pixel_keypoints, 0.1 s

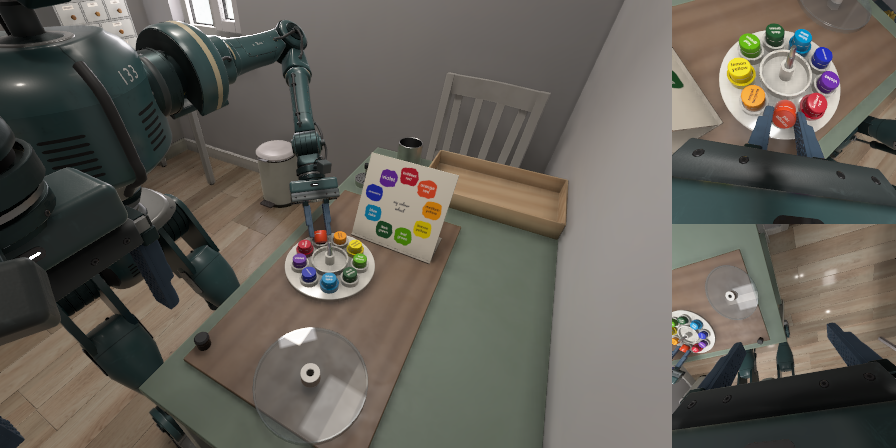R -176 92 243, 0 76 64, -49 56 -67, 110. L -38 17 784, 15 99 -6, -97 14 -18, 29. Base. Camera 566, 0 -76 -64

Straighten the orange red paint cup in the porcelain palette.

R150500500 L476436500475513502492508501 B500500500
